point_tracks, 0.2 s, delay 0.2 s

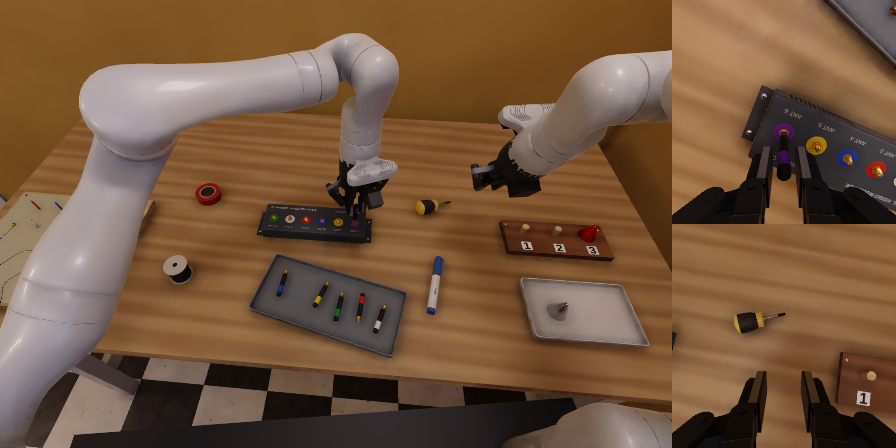R 296 -80 665, -3 19 98, 100 -6 5, 27. L 43 -43 755, 0 61 79, -95 25 -20, 18. Camera 670, 0 -61 -79
0: (524.9, 157.5, 0.548)
1: (477.2, 181.9, 0.664)
2: (501.3, 180.6, 0.666)
10: (357.9, 161.9, 0.660)
11: (346.8, 205.4, 0.751)
12: (363.0, 201.2, 0.758)

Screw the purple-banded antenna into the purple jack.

10: (358.1, 162.0, 0.659)
11: (349.7, 208.5, 0.746)
12: (360.5, 198.5, 0.763)
